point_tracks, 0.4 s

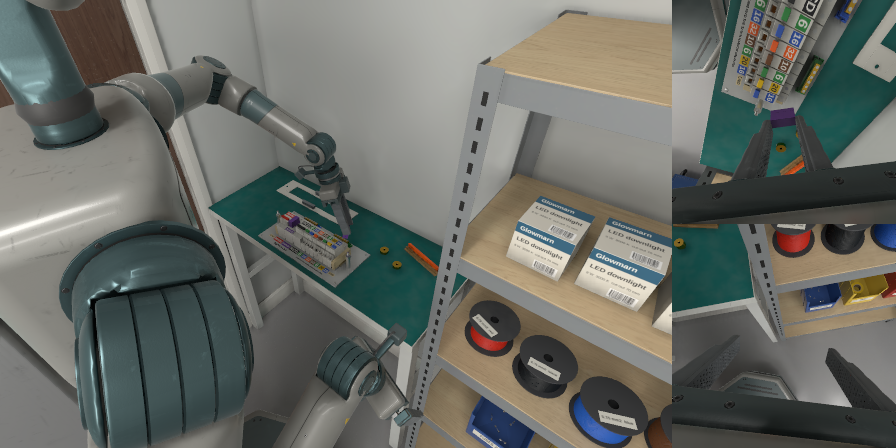R 117 322 767, 39 43 81, 51 63 -58, 128. L 34 6 1146, 30 78 54, 17 -60 78, 35. Base. Camera 883, -5 -75 -66
0: (375.2, 377.1, 0.669)
1: (372.2, 352.9, 0.810)
2: (416.9, 417.6, 0.724)
10: (334.3, 191.9, 1.081)
11: (347.5, 219.6, 1.167)
12: (344.9, 230.7, 1.125)
base: (0.000, 0.000, 0.000)

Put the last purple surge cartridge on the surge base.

0: (375.3, 377.2, 0.669)
1: (372.3, 353.0, 0.809)
2: (417.0, 417.8, 0.723)
10: (294.7, 177.3, 1.149)
11: (310.9, 208.8, 1.215)
12: (302.5, 215.5, 1.187)
